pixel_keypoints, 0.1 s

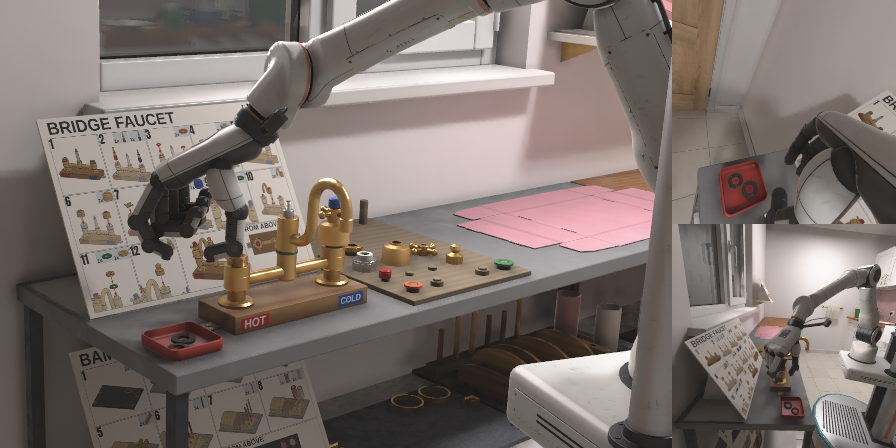R -199 51 1512, -6 98 17, -100 -7 4, 23, tips 24 36 155, 24 98 157, 9 62 105, -14 57 93, -31 56 83. Base. Camera 559, 4 -96 -26

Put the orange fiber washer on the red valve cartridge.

R361364505372497505344495505t500499500i500500500m500500500r500500500l500500500 B500500500
